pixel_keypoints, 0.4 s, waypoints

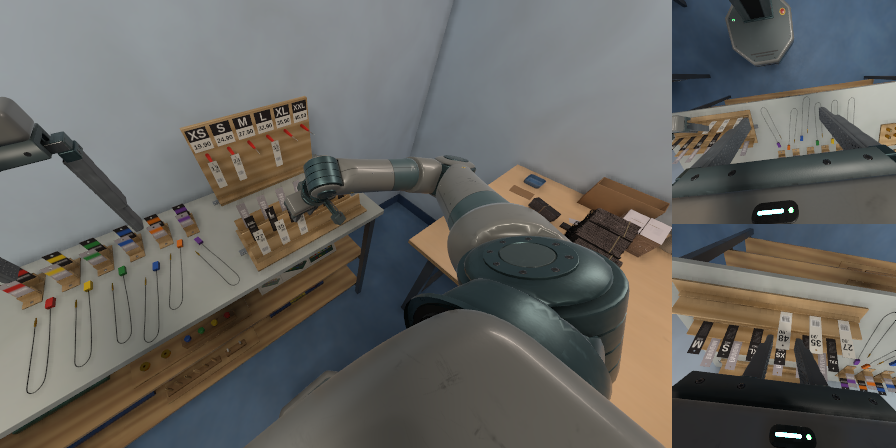R -104 -30 694, -30 25 92, -81 44 -39, 39. L -354 26 303, 0 66 75, -80 45 -39, 128. Base. Camera 620, 0 -66 -75

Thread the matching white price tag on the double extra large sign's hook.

R471470550472483542456494543 L136416501164571501302492500 B500500500
